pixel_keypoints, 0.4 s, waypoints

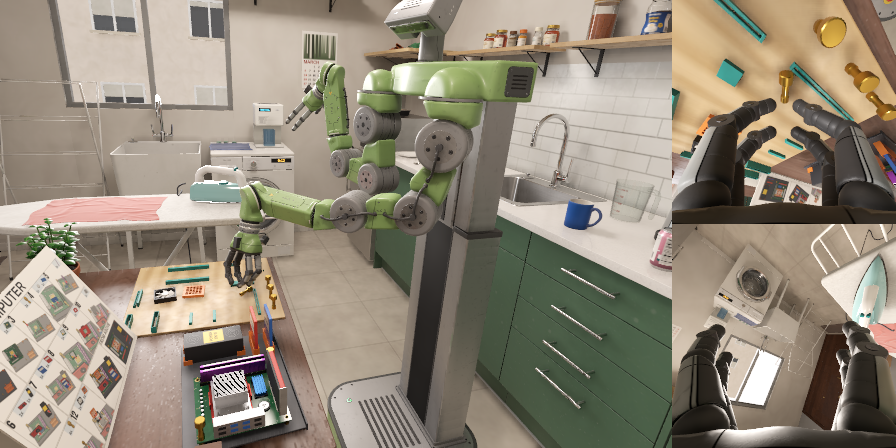R -131 -430 1601, -47 35 81, -56 59 -58, 126, tips 18 -74 147, 18 74 147, -18 74 147, -18 -74 147. L -283 169 1187, -19 98 11, 83 22 -51, 17, tips 18 17 147, 18 -16 147, -18 -16 147, -18 17 147. Base. Camera 1381, 4 -94 -34

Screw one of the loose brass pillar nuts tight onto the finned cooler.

R479311500477326500455350500t500500500m500500500r500500500 L412539509411600507400593512i500500500m500500500r500500500 B500500500
